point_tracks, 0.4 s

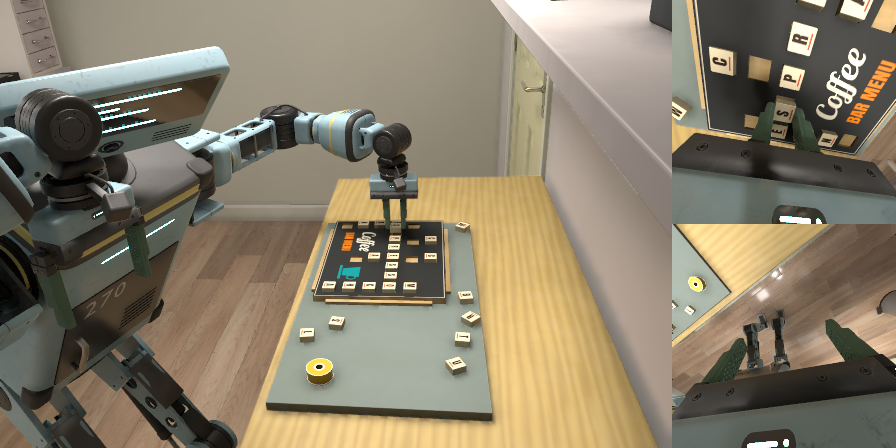R -278 81 727, 7 90 44, -47 42 -78, 110. L 145 -2 1460, 8 90 43, -99 1 17, 26. Base. Camera 1505, -7 -90 -44
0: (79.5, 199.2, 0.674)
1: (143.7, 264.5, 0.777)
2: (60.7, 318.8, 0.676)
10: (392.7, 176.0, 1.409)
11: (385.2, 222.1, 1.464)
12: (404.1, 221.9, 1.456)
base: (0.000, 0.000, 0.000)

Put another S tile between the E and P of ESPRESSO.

0: (79.4, 199.1, 0.674)
1: (143.6, 264.4, 0.777)
2: (60.7, 318.7, 0.676)
10: (392.6, 176.9, 1.409)
11: (390.5, 222.9, 1.462)
12: (398.7, 222.8, 1.459)
